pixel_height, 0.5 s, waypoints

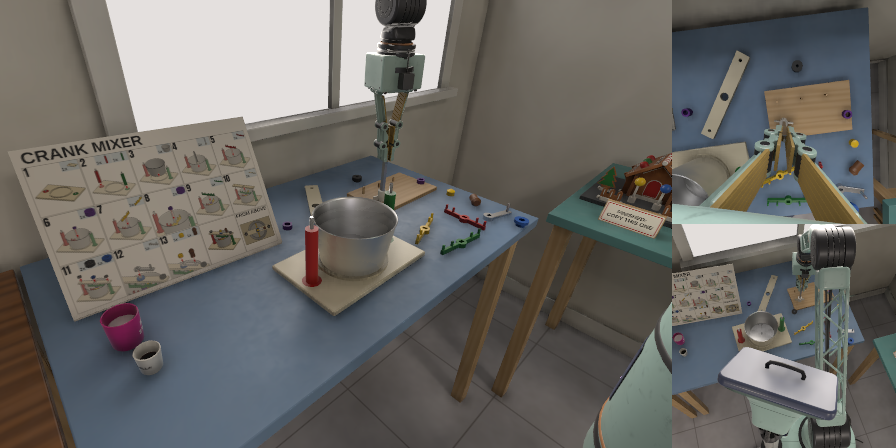R 144 333 951, 1 100 0, 88 -1 47, 7. Base. Camera 488, 2 51 86, 100 -3 0

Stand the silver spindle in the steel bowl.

R386135201500494500493
